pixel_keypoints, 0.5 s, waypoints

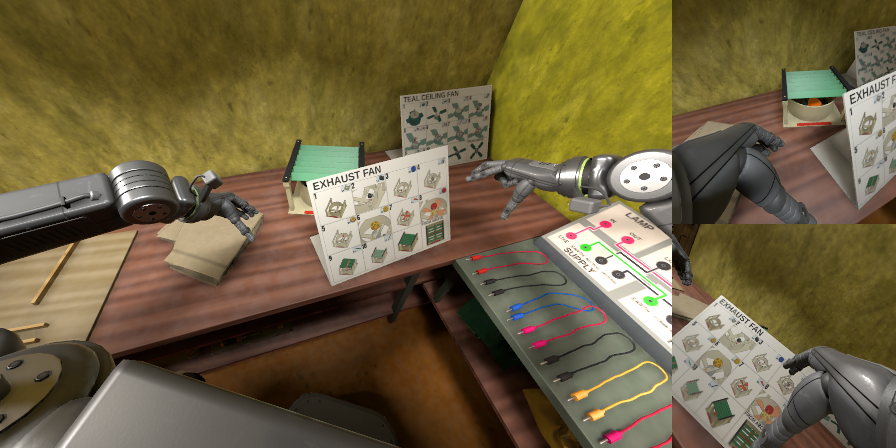R 313 -58 484, -27 47 84, -47 -83 31, 81, tips 12 -11 103, 20 89 104, 6 89 106, -9 34 55, -18 33 50. L -182 -2 509, 57 58 58, 24 55 -80, 81, tips 13 11 103, 18 -87 105, 4 -90 105, -10 -90 102, -24 -88 86. Base. Head 14 49. Camera 1416, 0 -66 -75

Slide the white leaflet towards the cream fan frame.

R710394501t500501500i500500500m500500500r500500500l499500499 L357440471405521481410480480t500500500i500498500m500500500r500500500l500500500 B500500500 E499500
